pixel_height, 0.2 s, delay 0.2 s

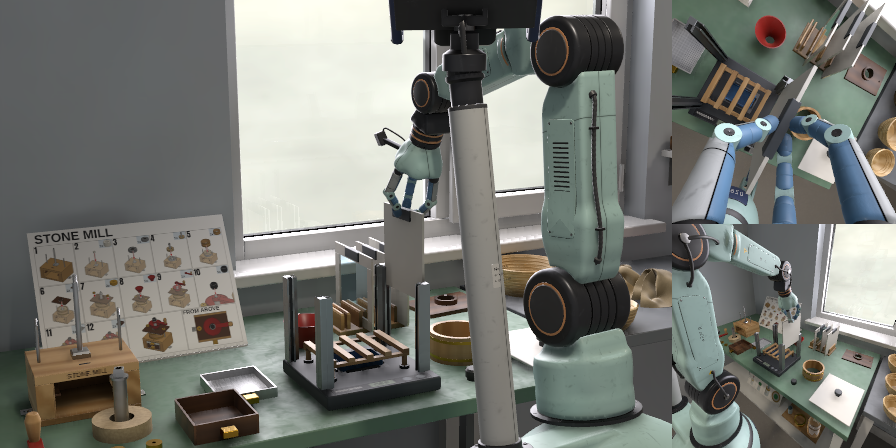R 128 338 1775, -20 91 37, 90 3 43, 13, tips 0 -15 147, 12 8 146, -12 8 146. Base. Camera 665, 0 20 98, 100 2 0

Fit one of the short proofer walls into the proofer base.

R405244257500500500487t500511495i495492496m505492496 B500500500
